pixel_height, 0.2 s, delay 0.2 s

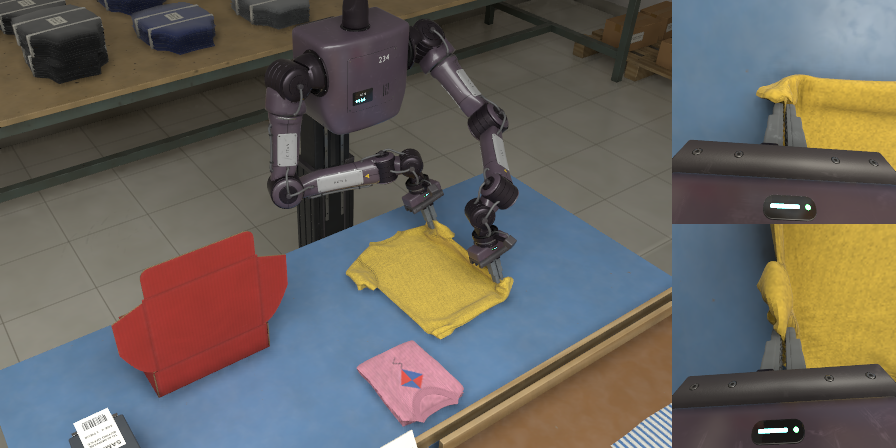R 274 1285 1726, 35 93 -13, -81 23 -54, 4. L 426 1301 1502, 31 94 -12, -81 20 -55, 2. Base. Camera 1350, -1 60 80, 100 1 0

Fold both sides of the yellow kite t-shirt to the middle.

R423226067510500485499 L490279050506501485498
